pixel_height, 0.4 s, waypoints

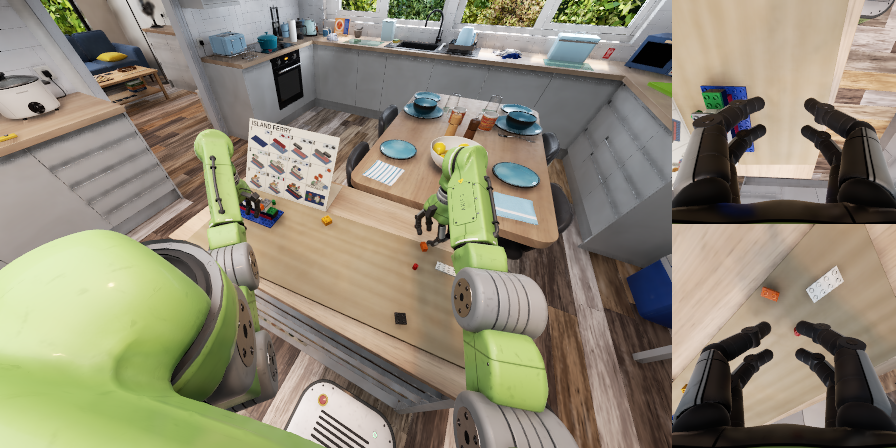R 291 543 436, -1 100 -1, 42 -1 -91, 27, tips 18 -21 147, 18 21 146, -18 21 147, -18 -22 146. L -295 536 495, 0 100 0, -42 0 -91, 43, tips 18 30 146, 18 -29 146, -18 -30 146, -18 30 147. Base. Camera 682, 0 75 66, 100 0 0

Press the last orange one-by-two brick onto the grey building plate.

R432232134502438500501t500499500i500501500m500499500r500500500 L245218146500500500501t500500500i500500500m500501500r500501500 B500500500
